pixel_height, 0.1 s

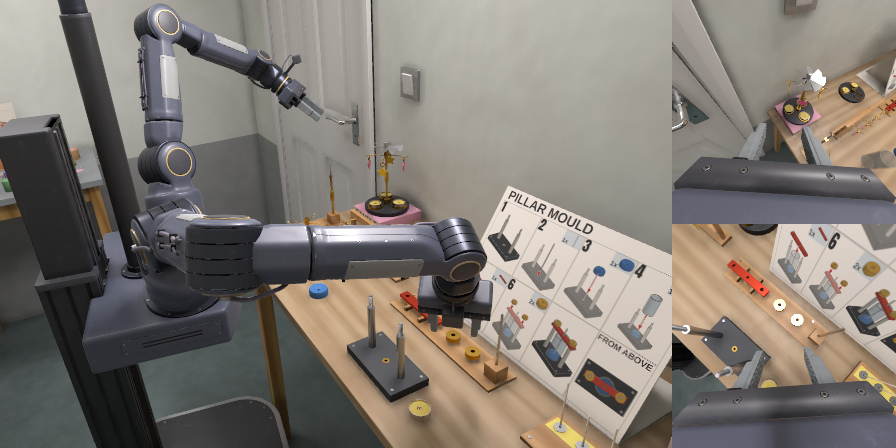R 171 562 707, 11 91 40, 96 0 -27, 56. L -77 391 1521, 74 66 -10, -14 0 -99, 50. Camera 699, -3 45 89, 100 6 0

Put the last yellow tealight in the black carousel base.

R454342135497481500500 L317113308500500500500
